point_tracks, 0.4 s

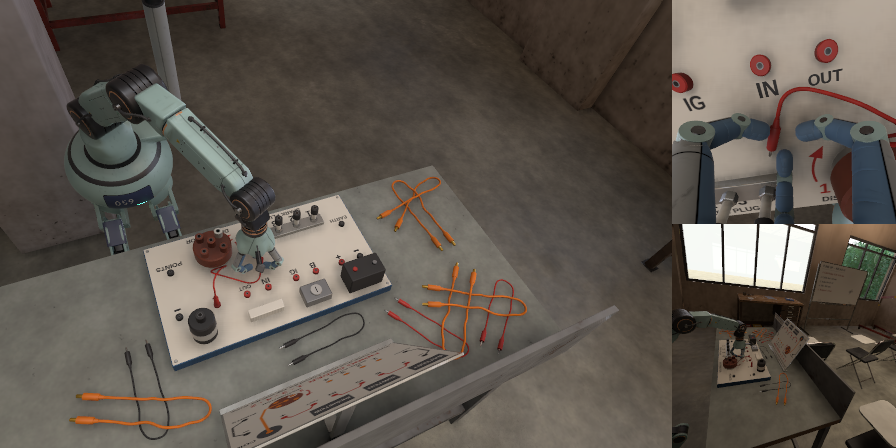R -205 103 1172, -10 62 78, -96 -28 10, 30, tips 0 -24 132, 19 11 132, -19 12 132. Base. Camera 1047, 10 -61 -79
0: (254.0, 235.0, 1.079)
1: (264.8, 265.8, 1.170)
2: (246.8, 260.3, 1.175)
3: (0.000, -0.024, 0.132)
4: (0.019, 0.011, 0.132)
5: (-0.019, 0.012, 0.132)
base: (0.000, 0.000, 0.000)

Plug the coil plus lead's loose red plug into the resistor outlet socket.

0: (253.2, 231.1, 1.064)
1: (265.5, 260.3, 1.159)
2: (245.2, 259.2, 1.156)
3: (0.000, -0.023, 0.133)
4: (0.020, 0.011, 0.132)
5: (-0.021, 0.012, 0.132)
